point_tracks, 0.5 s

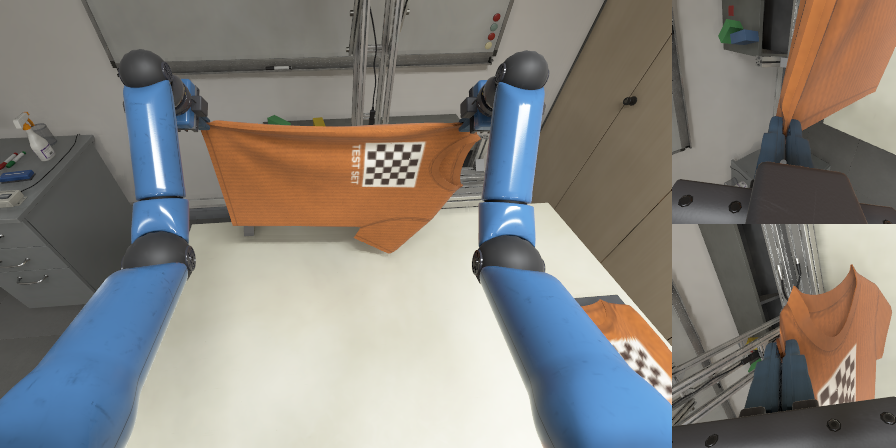R 312 -238 749, 0 5 100, 0 100 -5, 6. L -322 -243 753, 0 5 100, -1 100 -5, 5. Base. Head 0 45. Camera 892, 0 -71 -71
0: (490.0, 101.7, 0.629)
1: (465.1, 118.3, 0.749)
2: (465.4, 129.0, 0.748)
10: (176.2, 100.2, 0.633)
11: (201.3, 127.3, 0.753)
12: (201.6, 117.0, 0.754)
base: (0.000, 0.000, 0.000)
head: (-0.001, 0.787)

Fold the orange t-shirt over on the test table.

0: (490.0, 128.5, 0.635)
1: (465.3, 140.4, 0.756)
2: (465.6, 151.6, 0.754)
10: (175.4, 126.8, 0.637)
11: (200.7, 149.6, 0.757)
12: (200.8, 138.7, 0.758)
